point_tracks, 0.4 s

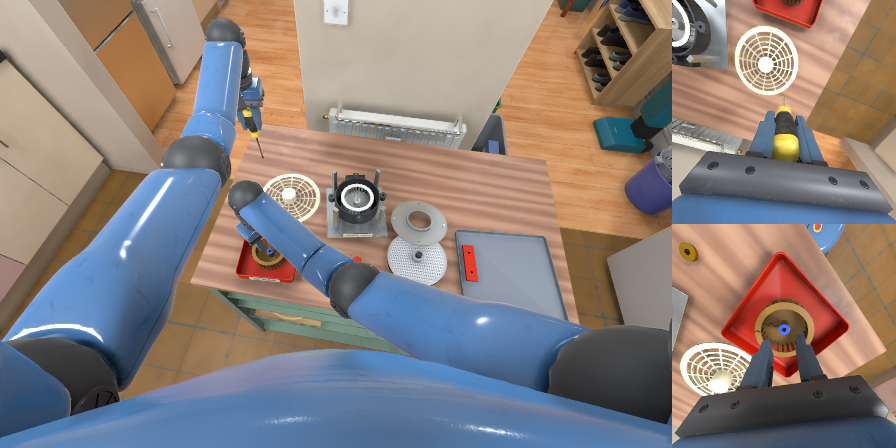R -199 48 858, -1 47 88, -69 64 -35, 33. L -227 -272 820, 0 49 87, -100 0 0, 27. Base. Head -1 61. Camera 873, 0 -49 -87
0: (255.5, 219.4, 0.752)
1: (271.8, 233.9, 0.867)
2: (257.4, 246.3, 0.848)
10: (238.6, 83.0, 0.715)
11: (242.3, 122.6, 0.820)
12: (259.6, 122.5, 0.820)
base: (0.000, 0.000, 0.000)
head: (-0.019, 1.061)

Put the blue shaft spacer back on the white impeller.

0: (259.3, 227.0, 0.786)
1: (274.5, 240.0, 0.901)
2: (260.7, 252.0, 0.882)
10: (238.6, 82.9, 0.715)
11: (247.2, 122.5, 0.820)
12: (254.7, 122.4, 0.820)
